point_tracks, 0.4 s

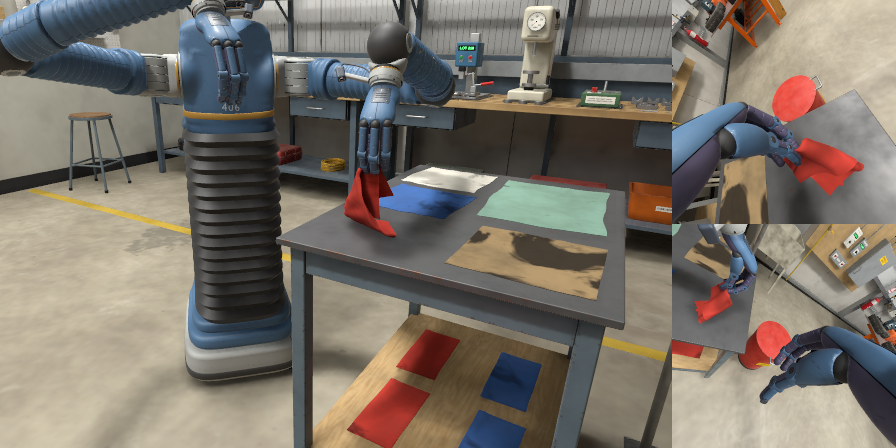R -210 -253 930, -4 92 38, 50 35 -79, 42, tips 15 13 144, 23 70 142, 6 70 142, -11 71 138. L 70 -113 926, 1 89 46, 21 -45 87, 0, tips 15 -33 144, 23 -48 142, 6 -47 143, -11 -42 138. Camera 1141, 2 -94 -34
0: (225.3, 28.6, 0.885)
1: (223.3, 92.5, 0.955)
2: (233.4, 96.7, 0.906)
3: (0.015, 0.013, 0.144)
4: (0.023, 0.070, 0.142)
5: (0.006, 0.070, 0.142)
6: (-0.011, 0.071, 0.138)
10: (372.3, 104.0, 0.871)
11: (371.6, 163.7, 0.935)
12: (370.1, 167.3, 0.917)
13: (0.015, -0.033, 0.144)
14: (0.023, -0.048, 0.142)
15: (0.006, -0.047, 0.143)
16: (-0.011, -0.042, 0.138)

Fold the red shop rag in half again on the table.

0: (225.3, 28.2, 0.885)
1: (223.3, 92.2, 0.955)
2: (233.4, 96.3, 0.906)
5: (0.006, 0.069, 0.142)
6: (-0.010, 0.071, 0.138)
10: (372.2, 103.8, 0.871)
11: (371.5, 163.5, 0.935)
12: (370.1, 167.1, 0.918)
13: (0.015, -0.043, 0.143)
14: (0.022, -0.044, 0.139)
15: (0.006, -0.043, 0.140)
16: (-0.011, -0.043, 0.138)
